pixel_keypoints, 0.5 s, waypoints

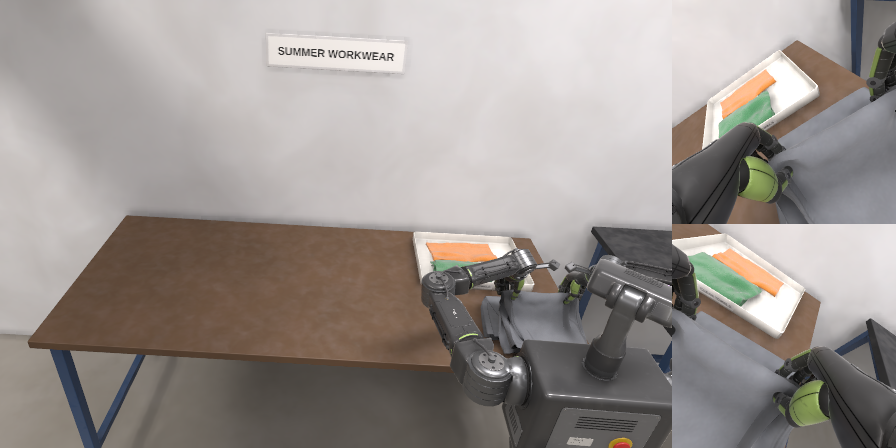R 767 255 1644, -17 88 44, 4 -44 90, 2, tips 18 43 122, 30 59 126, 4 61 126, -12 57 121, -27 54 109. L 590 245 1649, 7 90 42, -4 42 -90, 2, tips 17 -46 120, 20 -65 126, 4 -62 125, -13 -58 122, -27 -59 109. Base. Camera 1154, 5 -85 -52

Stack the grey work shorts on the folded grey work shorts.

R734567529724615524722612519t503531482i490475490m500485493r500496498l500499500 L672560529671609524670607519t503474485i500525490m500512495r500501500l500501500 B500500500
